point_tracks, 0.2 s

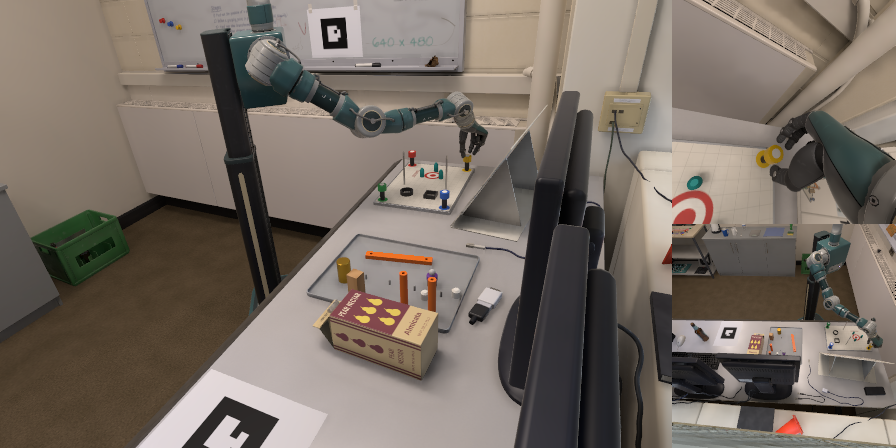R 480 -260 1586, 4 86 51, 78 -35 52, 34, tips 15 20 124, 25 71 125, 5 69 125, -10 42 57, -22 41 52. Base. Camera 1420, -10 -87 -49
0: (471.3, 118.9, 1.524)
1: (462.7, 153.2, 1.572)
2: (472.0, 149.3, 1.600)
3: (0.015, 0.020, 0.124)
4: (0.025, 0.071, 0.125)
5: (0.005, 0.069, 0.125)
6: (-0.010, 0.042, 0.057)
7: (-0.022, 0.041, 0.052)
base: (0.000, 0.000, 0.000)

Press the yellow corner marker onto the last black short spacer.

0: (467.8, 110.7, 1.486)
1: (456.9, 146.7, 1.530)
2: (470.8, 141.6, 1.566)
3: (0.015, 0.012, 0.124)
4: (0.024, 0.081, 0.125)
5: (0.005, 0.080, 0.125)
6: (-0.010, 0.041, 0.060)
7: (-0.021, 0.040, 0.055)
